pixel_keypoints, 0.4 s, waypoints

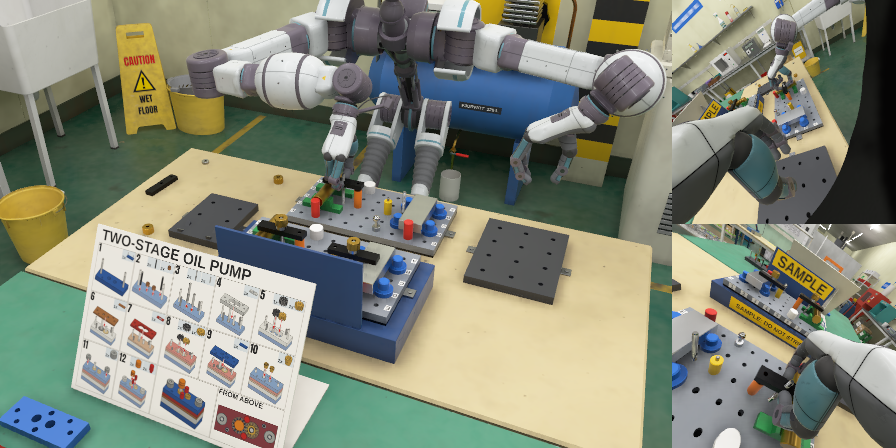R 13 -98 1595, 1 85 53, -42 48 -77, 9, tips 24 36 133, 27 75 135, 9 56 78. L 447 -108 1390, 1 83 56, 98 9 -16, 40, tips 21 -28 153, 33 -88 155, 9 -88 155. Base. Camera 877, -1 -83 -55

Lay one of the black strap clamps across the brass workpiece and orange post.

R504379503506441500503446505t501509496i502489495m500500500 L712349500719426500687423500t500500500i500500500m500500500 B500500500
